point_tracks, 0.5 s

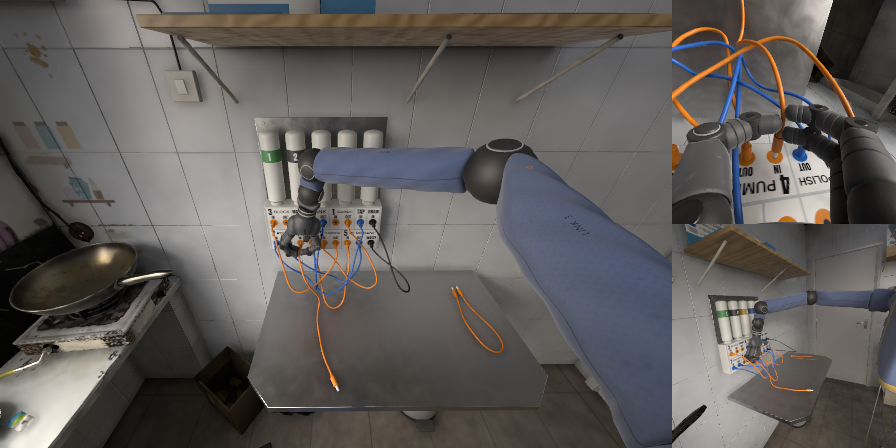R -136 107 899, -23 77 59, -97 -12 -23, 1, tips 0 -14 159, 15 10 160, -15 8 160. Base. Head 7 31. Camera 773, 0 -86 -52
0: (302.5, 227.3, 0.829)
1: (300.2, 252.8, 0.902)
2: (294.5, 252.3, 0.897)
3: (0.000, -0.014, 0.159)
4: (0.015, 0.010, 0.160)
5: (-0.015, 0.008, 0.160)
base: (0.000, 0.000, 0.000)
head: (0.130, 0.537)

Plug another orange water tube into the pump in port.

0: (302.5, 227.4, 0.833)
1: (300.2, 252.6, 0.907)
2: (294.6, 252.1, 0.902)
3: (0.000, -0.010, 0.157)
4: (0.015, 0.008, 0.158)
5: (-0.015, 0.006, 0.159)
head: (0.129, 0.538)
